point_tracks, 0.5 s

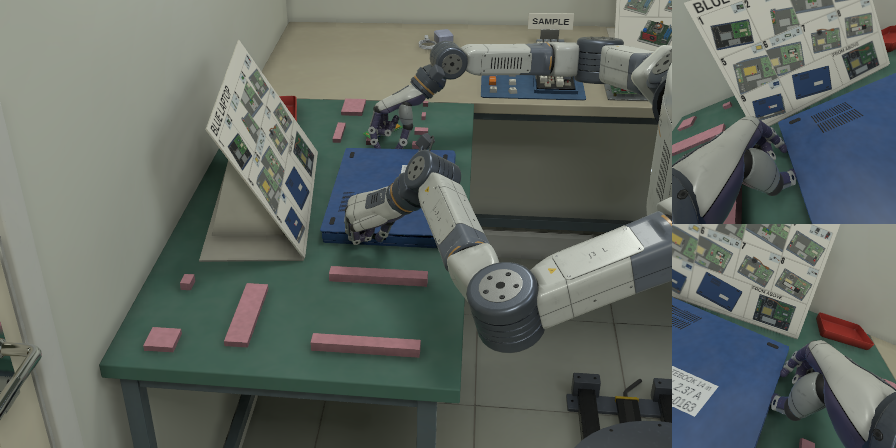R 111 -166 1992, -10 97 21, -99 -13 10, 16, tips 16 25 125, 16 68 125, 6 43 74, -10 40 66, -22 39 59. L 58 19 1694, 1 62 79, 99 11 -9, 15, tips 16 -26 125, 16 -69 126, 6 -43 74, -10 -40 66, -22 -39 60. Base. Camera 929, -4 -85 -52
0: (393.4, 89.3, 1.967)
1: (395.2, 146.5, 1.990)
2: (378.5, 144.5, 1.994)
3: (0.016, 0.025, 0.125)
4: (0.016, 0.068, 0.125)
5: (0.006, 0.043, 0.074)
6: (-0.010, 0.040, 0.066)
7: (-0.022, 0.039, 0.059)
10: (368.3, 191.1, 1.599)
11: (376.5, 234.7, 1.692)
12: (357.3, 232.5, 1.695)
13: (0.016, -0.026, 0.125)
14: (0.016, -0.069, 0.126)
15: (0.006, -0.043, 0.074)
16: (-0.010, -0.040, 0.066)
17: (-0.022, -0.039, 0.060)
base: (0.000, 0.000, 0.000)

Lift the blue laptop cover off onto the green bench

0: (393.2, 78.3, 1.948)
1: (395.0, 136.1, 1.971)
2: (378.6, 134.2, 1.975)
3: (0.015, 0.026, 0.124)
4: (0.015, 0.069, 0.126)
5: (0.006, 0.043, 0.073)
6: (-0.010, 0.040, 0.064)
7: (-0.021, 0.039, 0.058)
10: (369.0, 175.3, 1.588)
11: (377.5, 220.0, 1.681)
12: (357.9, 217.8, 1.684)
13: (0.019, -0.026, 0.125)
14: (0.016, -0.068, 0.125)
